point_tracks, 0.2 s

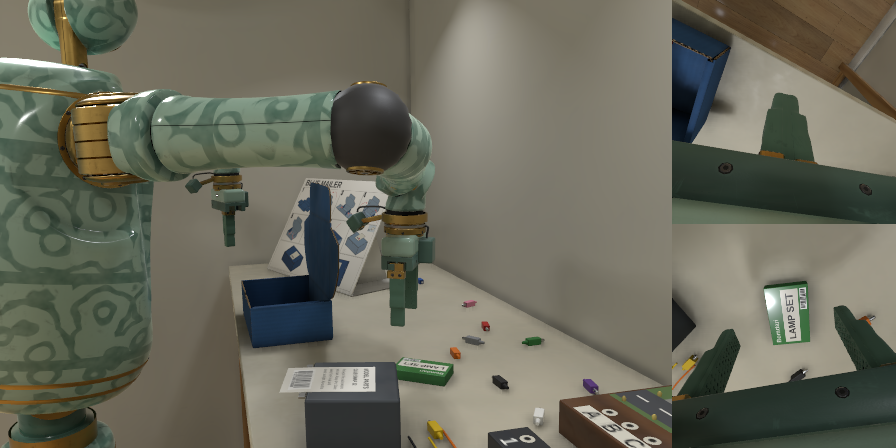R 107 133 908, 1 99 14, 32 -14 94, 86. L -245 39 1340, 2 99 13, -46 -11 88, 0. Base. Camera 1165, -3 -99 -14
0: (403.7, 232.0, 0.891)
1: (396.0, 317.8, 0.858)
2: (410.2, 299.2, 0.958)
10: (226.2, 188.0, 1.324)
11: (227.4, 239.5, 1.349)
12: (230.0, 240.7, 1.331)
base: (0.000, 0.000, 0.000)

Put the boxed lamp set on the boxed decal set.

0: (416.7, 235.4, 0.894)
1: (408.7, 321.1, 0.861)
2: (425.8, 302.4, 0.958)
10: (226.3, 188.1, 1.324)
11: (227.4, 239.6, 1.349)
12: (230.1, 240.8, 1.331)
